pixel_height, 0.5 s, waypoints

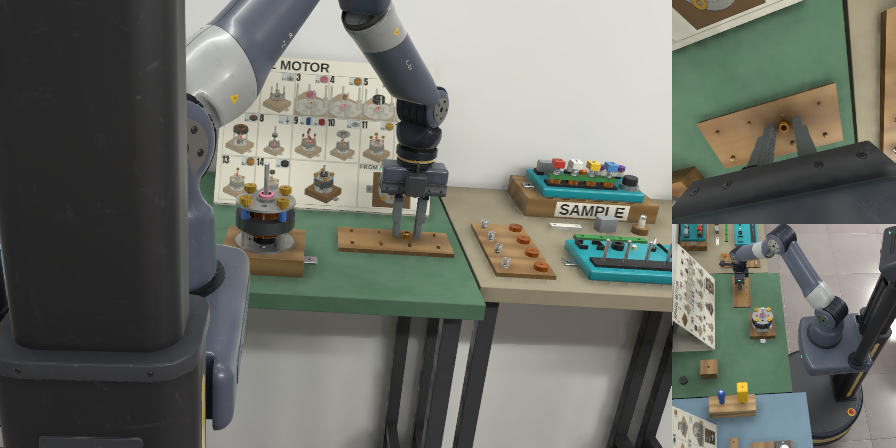R 159 465 1112, -1 100 0, 100 1 1, 27. Base. Camera 491, 3 38 92, 100 -7 0

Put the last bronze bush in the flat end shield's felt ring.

R406229025500500499473 B500500500
